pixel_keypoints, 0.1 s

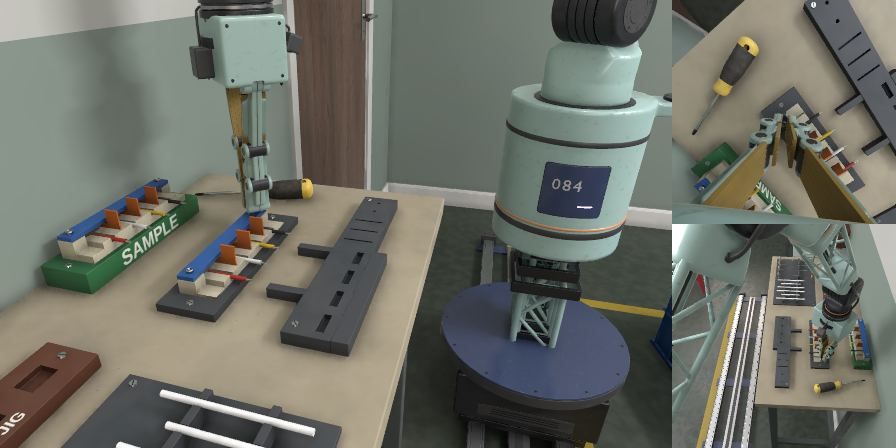R -117 -43 694, 1 89 45, 46 40 -79, 8. Base. Camera 336, -2 -89 -46

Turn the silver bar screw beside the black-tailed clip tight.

R411331501420449500419458502
